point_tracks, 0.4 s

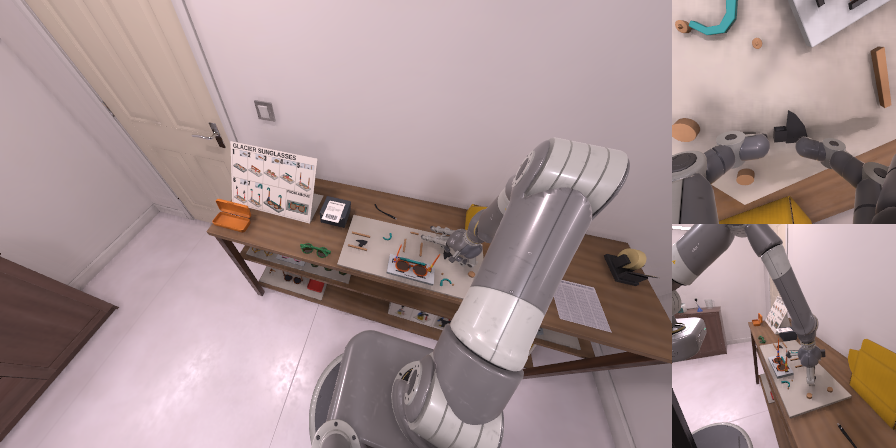R 478 126 954, 5 43 90, -65 -67 36, 26, tips 0 -27 158, 30 124 157, 0 22 160, -30 124 157. Base. Camera 868, 0 -61 -80
0: (463.6, 243.2, 0.846)
1: (455.2, 257.4, 0.946)
2: (446.0, 249.4, 0.963)
3: (0.000, -0.027, 0.158)
4: (0.030, 0.124, 0.157)
5: (0.000, 0.022, 0.160)
6: (-0.030, 0.124, 0.157)
base: (0.000, 0.000, 0.000)

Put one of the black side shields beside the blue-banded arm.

0: (462.7, 244.6, 0.853)
1: (453.1, 257.4, 0.955)
2: (446.5, 251.6, 0.967)
3: (0.000, -0.022, 0.158)
5: (0.000, 0.014, 0.160)
